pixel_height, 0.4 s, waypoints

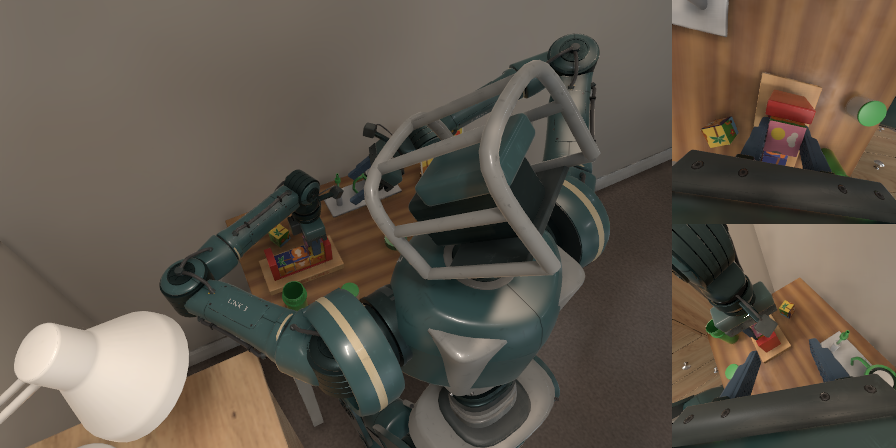R -1 755 689, -70 71 -2, -3 0 100, 68. L -111 883 623, 1 100 1, 39 1 -92, 39. Base. Camera 969, -5 79 61, 100 6 0

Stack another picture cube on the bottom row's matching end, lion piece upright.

R354186214 L312242084500500499517 B500500500
